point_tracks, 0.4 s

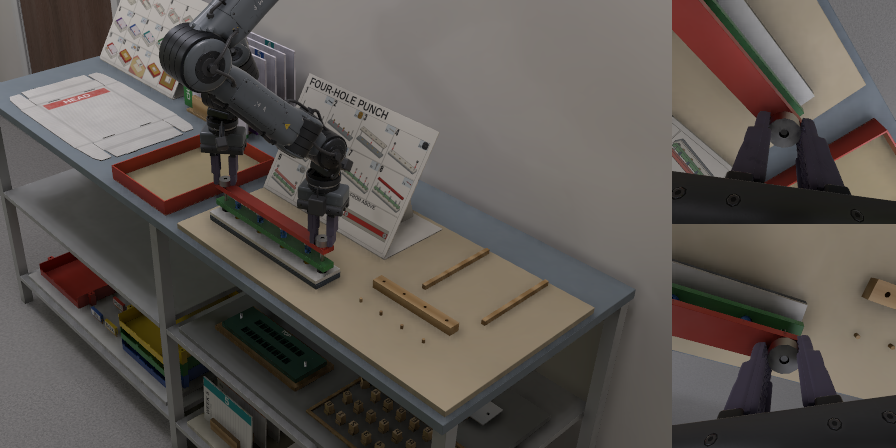R -27 27 1887, -2 85 53, 94 19 -27, 27. L -252 -105 2089, -2 85 53, -99 -7 8, 27. Base. Camera 1145, 2 -85 -53
0: (322.6, 185.7, 1.823)
1: (311.1, 234.1, 1.893)
2: (332.6, 238.5, 1.881)
10: (222.0, 129.3, 2.025)
11: (214.2, 176.2, 2.090)
12: (234.6, 177.6, 2.087)
base: (0.000, 0.000, 0.000)

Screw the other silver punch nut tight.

0: (322.9, 185.8, 1.823)
1: (310.9, 231.1, 1.903)
2: (333.6, 242.2, 1.869)
10: (222.0, 129.3, 2.025)
11: (213.6, 173.8, 2.100)
12: (235.4, 180.0, 2.077)
